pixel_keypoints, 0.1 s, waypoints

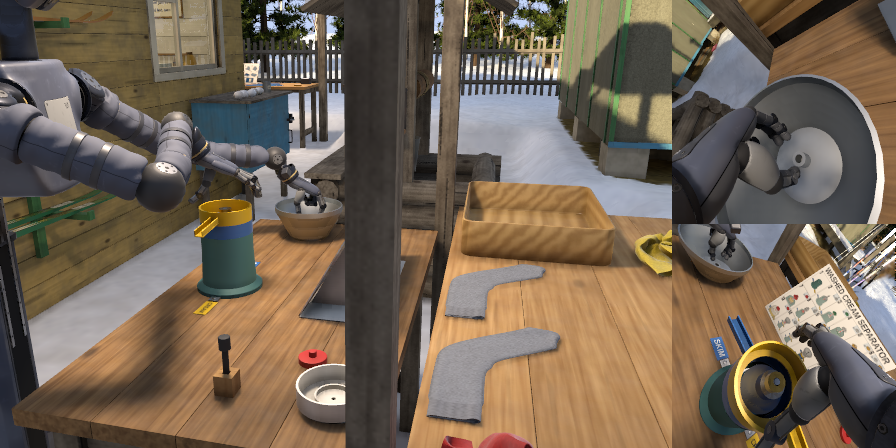R -280 -58 1502, 2 96 29, 91 -13 38, 96, tips 15 -34 109, 21 128 109, 4 128 110, -13 128 106, -30 122 87. L -86 -25 1947, 1 95 30, -97 8 -22, 39, tips 15 -20 124, 23 -74 125, 7 -74 126, -10 -40 66, -21 -39 60. Base. Camera 614, -1 -96 -29

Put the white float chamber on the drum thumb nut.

R398397451376474451423466453t500499499i500501499m500501499r500501499l499502497 L472434500465488501481486499t500500500i500500500r500500500l500500500 B499500500
